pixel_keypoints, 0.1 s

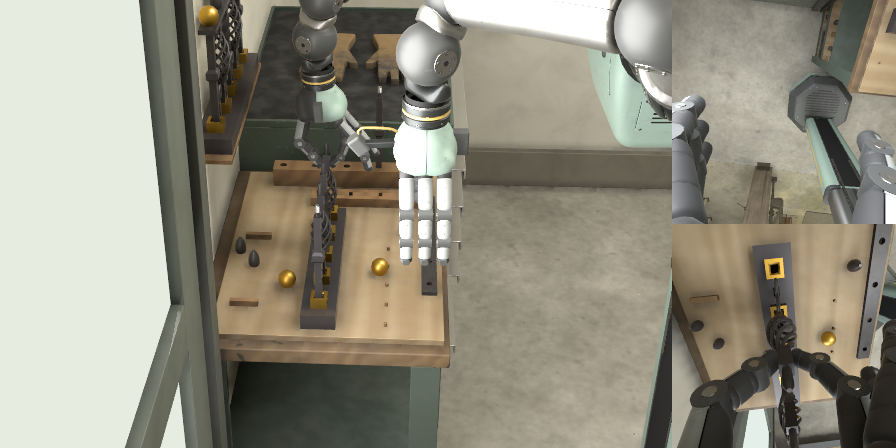R -19 -118 2025, 7 85 51, 99 -3 -10, 5, tips 0 -11 144, 23 87 141, 0 12 146, -23 78 145. L 112 -3 1450, 1 85 52, 3 -52 85, 126, tips 0 76 145, 23 -74 147, 0 -74 147, -23 -74 147. Base. Camera 2025, -1 -85 -52

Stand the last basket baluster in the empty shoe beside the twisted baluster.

R483312500484402500495401500t500524487i500500500m500462475r500501500 L588371500 B500500500
